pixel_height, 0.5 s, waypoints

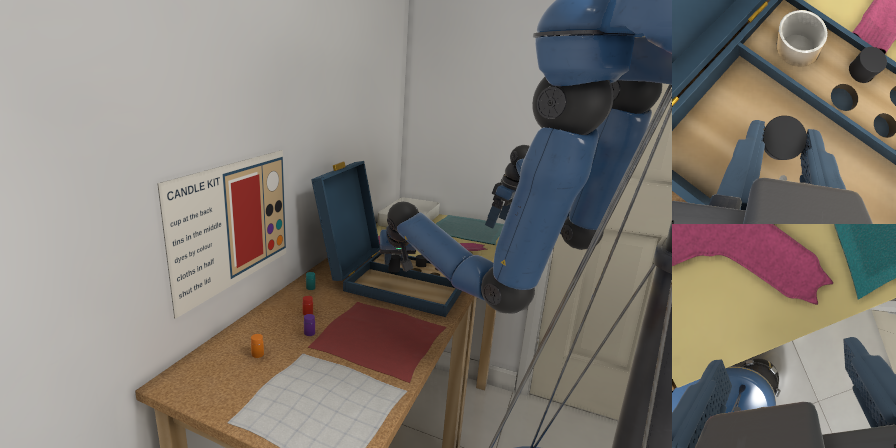R 535 492 1470, -19 97 17, 67 0 75, 94. L 169 529 1229, 2 77 64, 100 0 -4, 32. Base. Camera 626, 0 33 94, 100 0 0

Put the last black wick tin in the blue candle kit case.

R496219133 L416252085501523499491
